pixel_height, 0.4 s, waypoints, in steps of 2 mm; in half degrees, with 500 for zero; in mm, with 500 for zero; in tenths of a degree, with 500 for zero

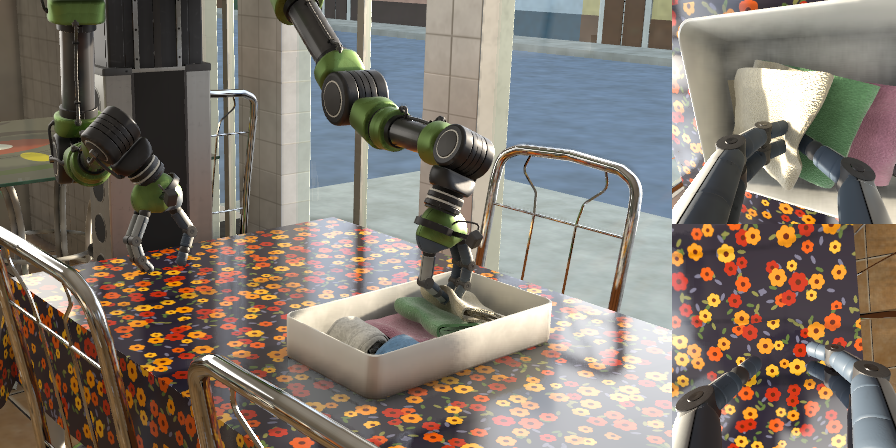R -291 514 1631, 10 98 -14, -82 0 -57, 48, tips 0 -33 145, 12 32 146, -12 32 147. L 199 533 1545, 21 97 14, -80 25 -55, 3, tips 0 17 144, 12 -3 146, -12 -3 146. Base. Camera 1391, 0 26 97, 100 -2 0

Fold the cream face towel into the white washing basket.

R163260439500500500499t500500500i500500500 L448291429500500500566t500527501i500461500m500460501 B500500500
